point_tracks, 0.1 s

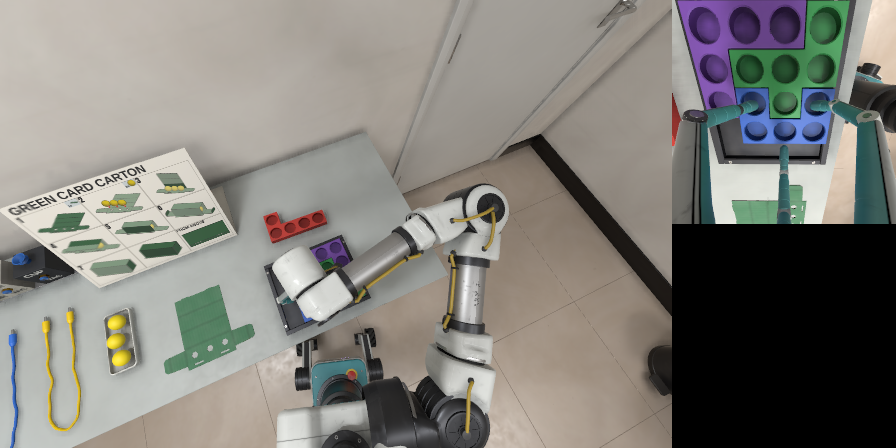R -76 194 769, -3 37 93, -11 92 -37, 90, tips 0 -51 199, 44 26 199, -44 26 199. Base. Camera 1639, 0 -36 -93
0: (304.9, 284.8, 0.658)
1: (310.9, 272.4, 0.789)
2: (305.2, 311.7, 0.749)
3: (0.000, -0.051, 0.199)
4: (0.044, 0.026, 0.199)
5: (-0.044, 0.026, 0.199)
base: (0.000, 0.000, 0.000)

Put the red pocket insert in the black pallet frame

0: (303.7, 282.3, 0.641)
1: (310.7, 268.6, 0.774)
2: (303.3, 311.7, 0.730)
3: (0.000, -0.056, 0.199)
4: (0.049, 0.028, 0.199)
5: (-0.048, 0.028, 0.199)
